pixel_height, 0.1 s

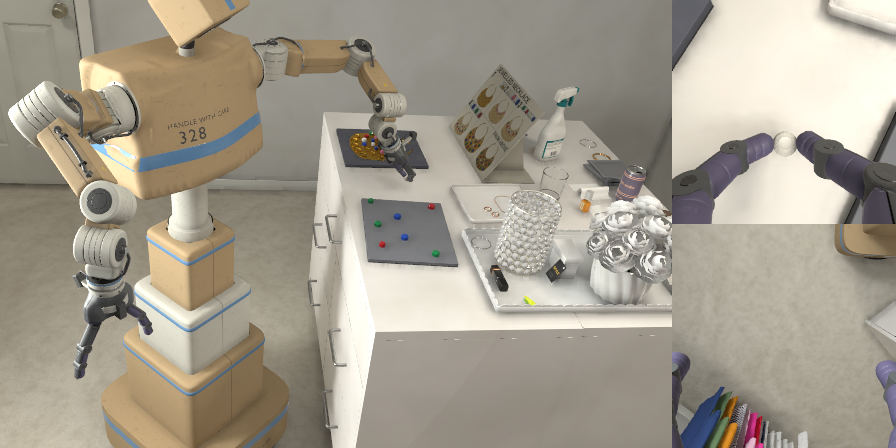R -325 894 854, 0 100 0, 62 0 79, 126, tips 0 -74 146, 0 74 147. L 318 1012 1789, 46 84 30, 55 0 -83, 15, tips 0 17 146, 0 -15 147. Base. Camera 1071, 5 56 83, 100 -9 0

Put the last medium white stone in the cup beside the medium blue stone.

R114348176 L397167058500493501486t500498499i500503499 B500500500
